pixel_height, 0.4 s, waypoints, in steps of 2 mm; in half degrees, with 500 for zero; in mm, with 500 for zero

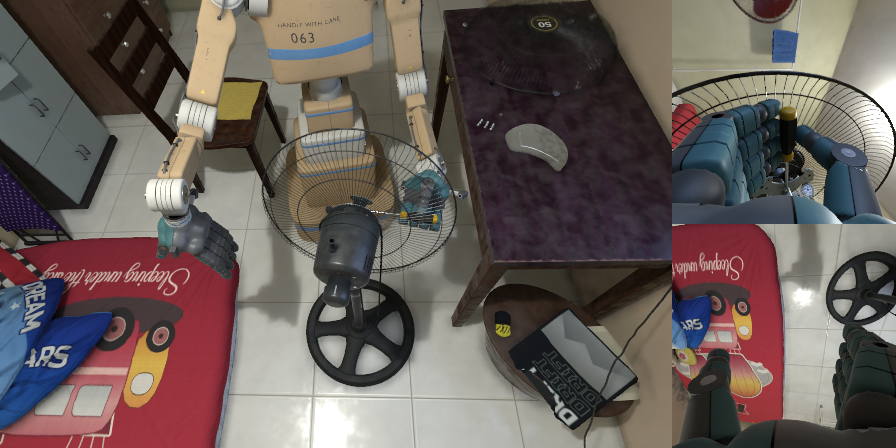R -466 908 463, -16 98 -6, 98 16 -8, 156, tips 0 -96 181, 43 93 184, 14 93 184, -14 93 184, -43 93 184. L 146 863 528, -26 -38 -89, 11 -93 36, 17, tips 0 28 181, 43 -14 182, 14 -14 182, -14 -14 182, -43 -14 182. Camera 1695, -8 86 51, 100 9 0

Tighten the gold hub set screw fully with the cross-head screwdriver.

R195254394 L418214416488498501485t500472488i500509497m500509497r500509497l500510496
